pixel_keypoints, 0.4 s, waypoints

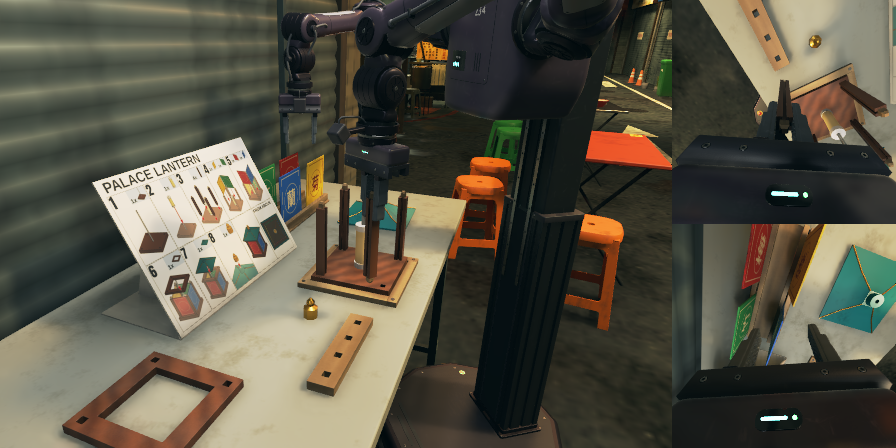R -98 -235 1289, -1 93 37, 100 -1 6, 62. L 64 -22 807, -2 93 37, -60 -30 74, 17. Base. Camera 1295, 2 -93 -37

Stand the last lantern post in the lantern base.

R463305500 L551369572547462563547468576 B500500500
